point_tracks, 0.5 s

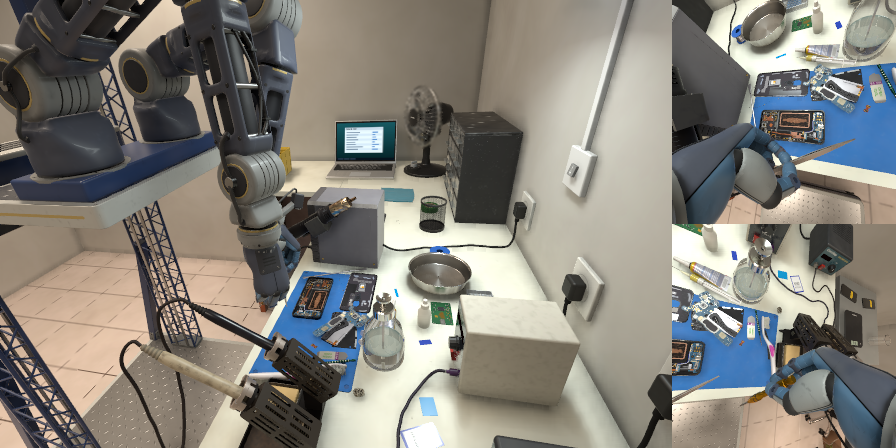R -119 121 568, -31 58 75, 46 78 -42, 0, tips 20 36 102, 20 49 106, 4 39 102, -9 32 50. L -128 113 735, -27 96 4, -73 -17 -66, 0, tips 15 -31 90, 16 -42 92, 6 -37 55, -8 -35 49. Camera 516, -6 -89 -45
0: (279.6, 257.5, 0.478)
1: (265.1, 286.9, 0.573)
2: (269.4, 296.8, 0.564)
3: (0.020, 0.036, 0.102)
4: (0.020, 0.049, 0.106)
5: (0.004, 0.039, 0.102)
6: (-0.009, 0.032, 0.050)
10: (292.5, 221.6, 0.730)
11: (275.0, 272.3, 0.728)
12: (282.4, 272.9, 0.741)
13: (0.015, -0.031, 0.090)
14: (0.016, -0.042, 0.092)
15: (0.006, -0.037, 0.055)
16: (-0.008, -0.035, 0.049)

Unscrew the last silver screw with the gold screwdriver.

0: (285.8, 221.7, 0.498)
1: (282.0, 274.3, 0.572)
2: (289.1, 280.7, 0.561)
3: (0.016, 0.041, 0.100)
4: (0.019, 0.041, 0.103)
5: (0.005, 0.041, 0.103)
10: (278.1, 235.0, 0.774)
11: (259.3, 282.3, 0.722)
12: (264.4, 284.8, 0.738)
13: (0.016, -0.036, 0.089)
14: (0.017, -0.038, 0.089)
15: (0.005, -0.037, 0.055)
